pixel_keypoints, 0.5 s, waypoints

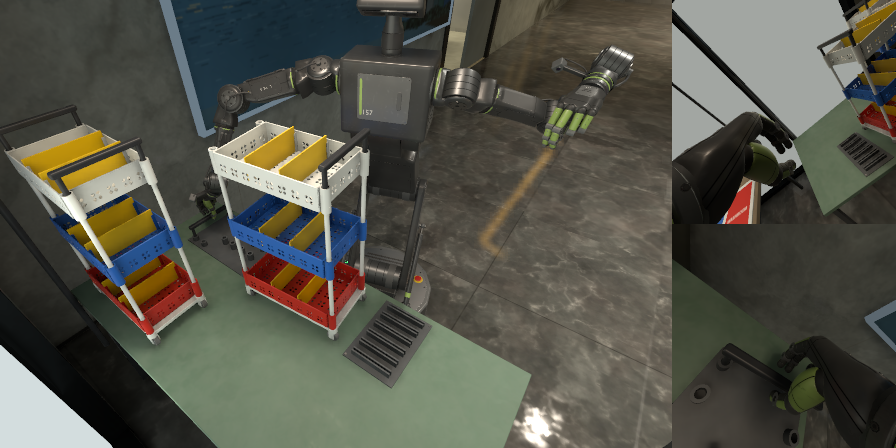R -519 -41 1507, 2 76 65, -78 -39 48, 37, tips 15 21 125, 24 72 125, 6 73 126, -10 40 66, -21 39 59. L 502 -190 853, -26 88 39, 68 -12 73, 16, tips 15 -31 124, 23 -63 125, 7 -62 125, -10 -40 66, -21 -39 60. Base. Camera 1002, -2 -76 -64

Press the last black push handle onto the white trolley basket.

R366449500379489498368480501t500500500i500500500r500500500l500500499 L740298499715377503711376497t500500500i500499500m500500500r500500500l500500499 B500500500
